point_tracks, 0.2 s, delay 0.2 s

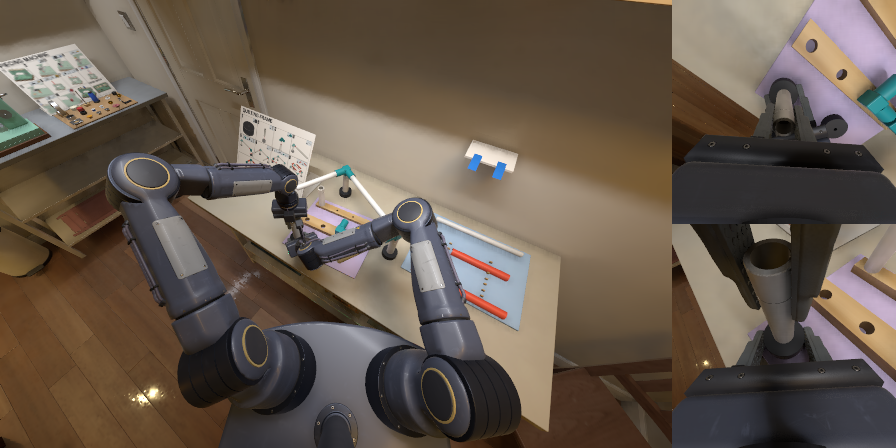R -151 55 882, -35 -18 92, 89 -36 26, 55. L -152 5 820, 0 59 81, 100 -5 4, 26. Base. Camera 775, 0 -59 -81
0: (303.2, 245.3, 0.771)
1: (287.6, 240.6, 0.872)
2: (305.5, 233.3, 0.892)
10: (287.9, 202.5, 0.723)
11: (299.8, 223.9, 0.821)
12: (287.1, 224.6, 0.819)
base: (0.000, 0.000, 0.000)

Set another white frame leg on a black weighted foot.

0: (303.1, 245.4, 0.772)
1: (288.7, 240.2, 0.874)
2: (304.3, 233.9, 0.891)
10: (288.0, 203.1, 0.726)
11: (298.7, 225.3, 0.821)
12: (288.5, 224.2, 0.824)
